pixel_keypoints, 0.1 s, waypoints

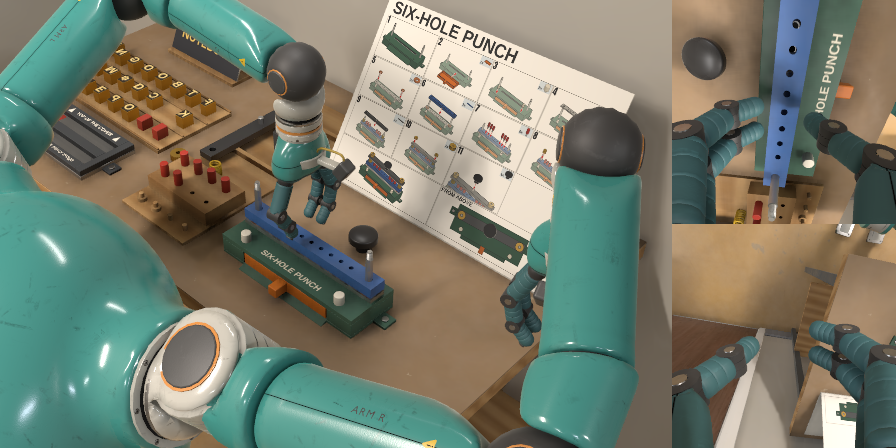R 226 116 957, -1 77 64, -86 -33 39, 40, tips 0 -29 146, 12 28 146, -12 28 146. L -45 -6 1292, 1 77 64, -64 50 -58, 32, tips 0 25 145, 12 -24 147, -12 -24 147. Base. Camera 909, 1 -77 -64

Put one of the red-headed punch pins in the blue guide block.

R738533500749684499689648501t500500500i500500500m500500500 L428313518430436515434406519t500499500i500499500m500500500 B500500500
